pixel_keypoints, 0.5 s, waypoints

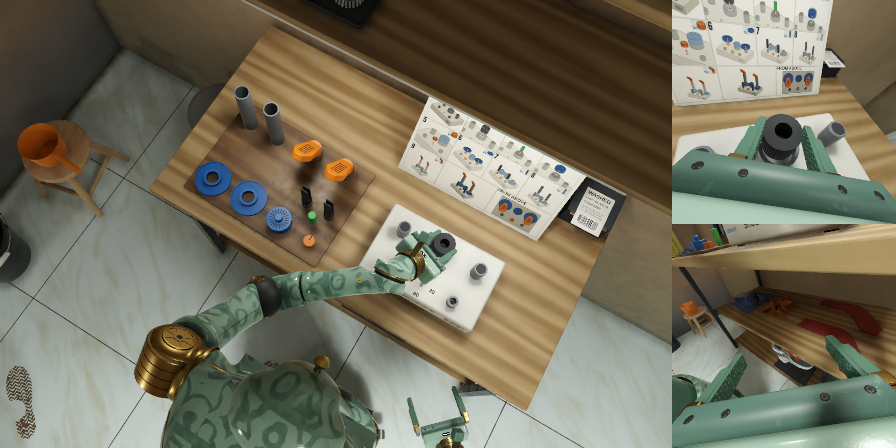R 253 455 1496, -20 -75 63, 97 -24 3, 110. L 259 48 1371, 68 -32 66, 59 77 -24, 49. Base. Camera 2266, 0 -30 -95

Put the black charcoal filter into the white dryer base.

R610824500 L575555502613543502597515501 B500500500
